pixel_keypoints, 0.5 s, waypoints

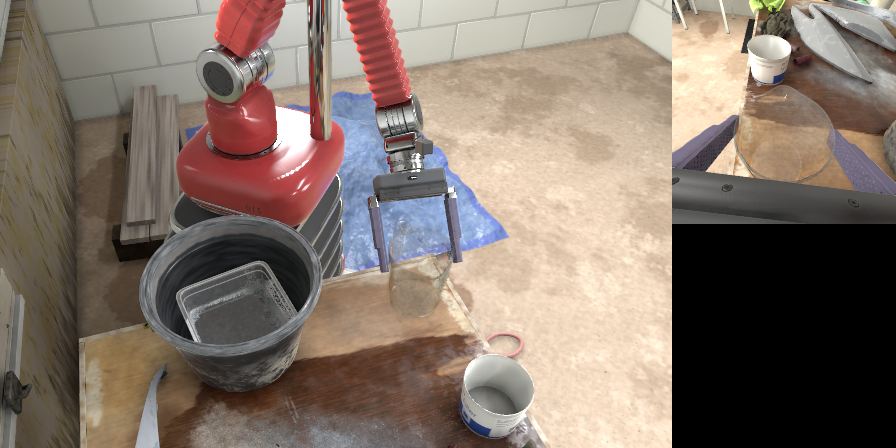R 156 68 1084, 13 99 -10, -98 12 -15, 128. Camera 917, 1 -72 -69

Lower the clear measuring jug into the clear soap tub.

R574458500617546499549560501
